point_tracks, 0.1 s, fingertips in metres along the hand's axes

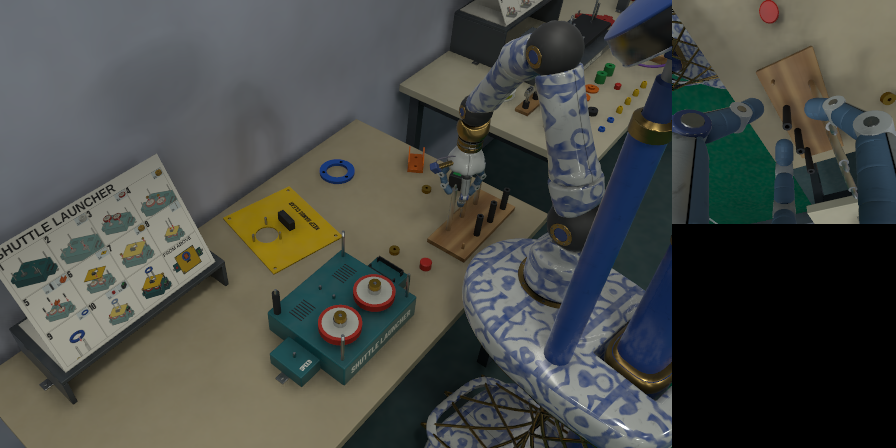R 310 -75 1616, -1 71 70, 7 -70 71, 42, tips 0 -29 147, 25 15 147, -25 15 146. Base. Camera 2022, 0 -71 -70
0: (466.5, 155.1, 1.532)
1: (459.9, 201.3, 1.594)
2: (458.4, 184.9, 1.638)
3 thumb: (0.000, -0.029, 0.147)
4 index: (0.025, 0.015, 0.147)
5 middle: (-0.025, 0.015, 0.146)
base: (0.000, 0.000, 0.000)

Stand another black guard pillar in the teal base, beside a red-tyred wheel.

0: (483.4, 148.9, 1.554)
1: (476.5, 194.7, 1.616)
2: (474.9, 178.7, 1.660)
3 thumb: (0.000, -0.029, 0.146)
4 index: (0.026, 0.015, 0.147)
